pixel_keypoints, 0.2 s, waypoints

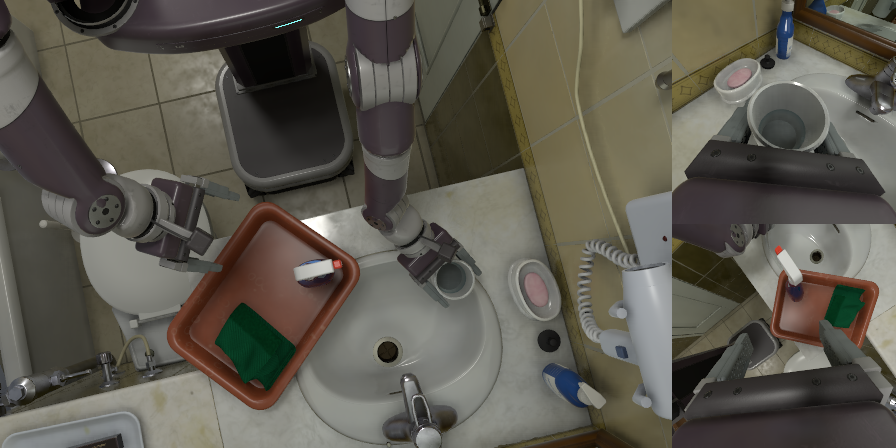R -169 9 748, 43 15 89, -23 97 -6, 94. L 225 112 964, 64 63 44, -71 71 2, 73. Camera 1078, -1 -8 -100

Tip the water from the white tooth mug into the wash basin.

R322487500 L585541503599624505635586499
